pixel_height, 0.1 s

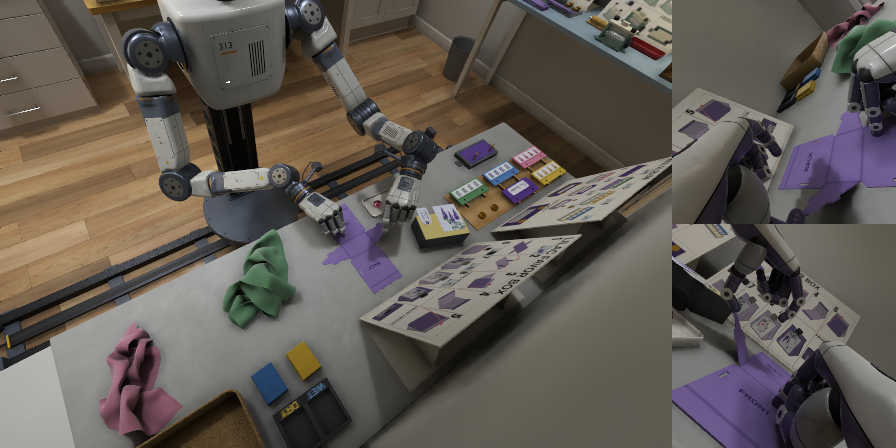R 99 792 497, 49 76 -43, 57 -65 -49, 0, tips 21 44 80, 17 48 125, 6 44 75, -10 40 66, -22 39 60. L 221 732 492, -6 90 -43, 40 42 81, 40, tips 14 -9 116, 15 -84 116, 6 -44 75, -10 -40 66, -22 -39 60. Base. Camera 802, 9 83 55, 99 -11 0

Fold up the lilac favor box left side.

R339234003501500501500t500500500i501491497m500499501r500499501l500499500 L388223079500500500499t503498500i500500500m500499500r500499499l500499499
